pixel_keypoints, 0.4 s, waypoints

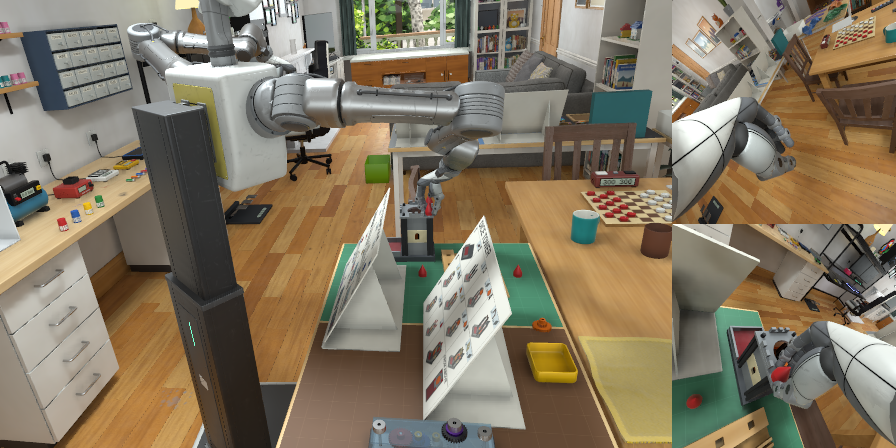R 290 -43 1511, 9 91 40, -59 -27 76, 17, tips 16 35 133, 26 69 135, 7 67 134, -11 43 69. L -177 -477 1802, 9 91 40, -82 30 -49, 12, tips 16 -37 134, 26 -65 136, 7 -65 135, -11 -44 71. Base. Camera 769, -8 -91 -40

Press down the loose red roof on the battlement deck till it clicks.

R592421500595478504590476496t501515496i499490497m500492497r500501495 L447254500446306498456304501t500500500m500500500r500500500 B500500500
